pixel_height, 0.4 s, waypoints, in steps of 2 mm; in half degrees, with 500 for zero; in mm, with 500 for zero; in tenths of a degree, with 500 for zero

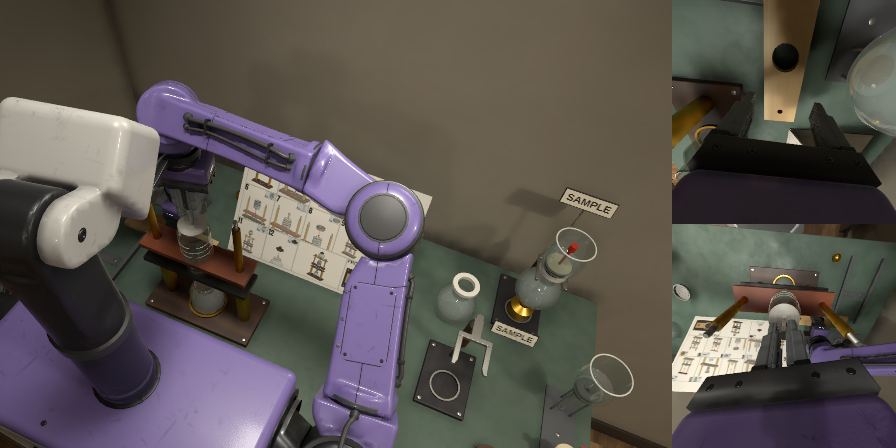R -181 675 526, -1 100 -1, -99 0 11, 13. L -245 964 690, 0 100 0, 44 0 90, 76. Base. Camera 1729, 8 79 60, 99 -11 0

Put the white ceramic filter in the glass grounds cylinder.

R189207525501500500494 L189227382 B500500500
